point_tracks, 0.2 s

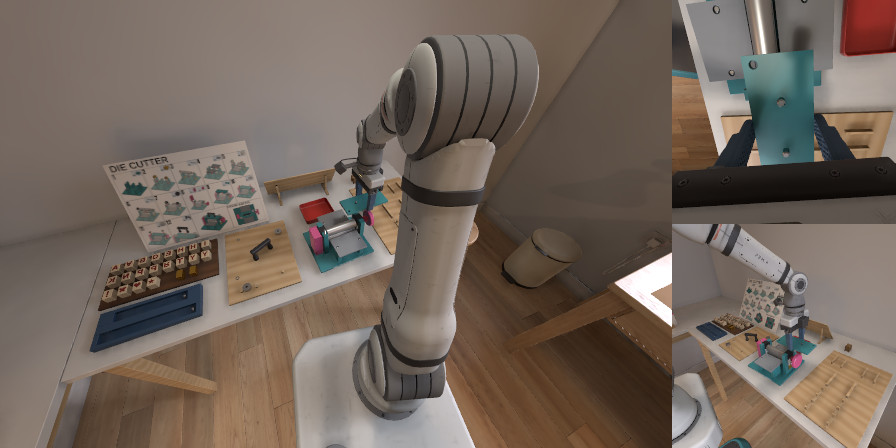R 93 -79 735, 0 66 75, -41 -68 60, 63. Base. Camera 657, 0 -66 -75
0: (367.1, 168.0, 0.645)
1: (369.7, 207.1, 0.710)
2: (357.2, 191.4, 0.760)
base: (0.000, 0.000, 0.000)

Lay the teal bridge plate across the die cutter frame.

0: (351.7, 174.5, 0.623)
1: (355.1, 213.2, 0.691)
2: (344.5, 198.5, 0.735)
